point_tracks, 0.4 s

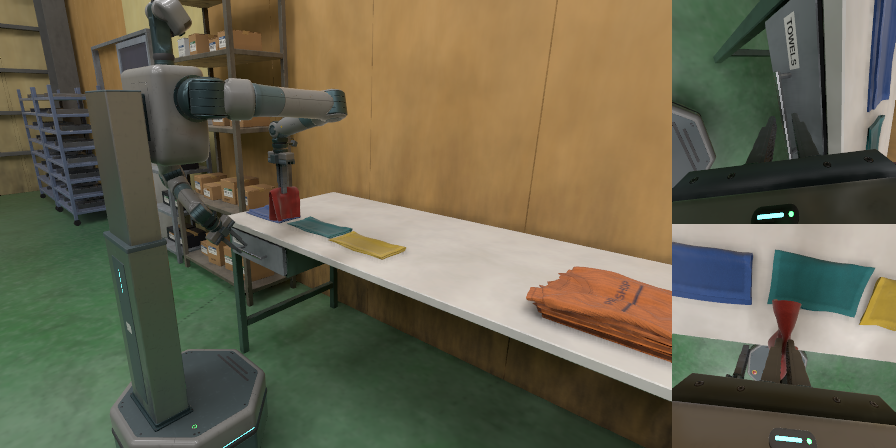R -232 -146 1724, 1 95 30, 70 20 -68, 9. L -430 106 1801, 48 57 67, 52 -80 30, 29. Base. Camera 1356, -1 -96 -30
0: (280.3, 161.8, 1.688)
1: (279.7, 188.9, 1.734)
2: (283.8, 189.9, 1.714)
10: (222.7, 231.6, 1.721)
11: (243.6, 241.9, 1.809)
12: (237.2, 250.6, 1.794)
base: (0.000, 0.000, 0.000)

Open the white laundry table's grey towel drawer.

0: (280.3, 161.8, 1.688)
1: (280.1, 189.0, 1.732)
2: (283.5, 189.8, 1.716)
10: (224.5, 233.1, 1.729)
11: (245.2, 243.3, 1.817)
12: (238.8, 252.0, 1.802)
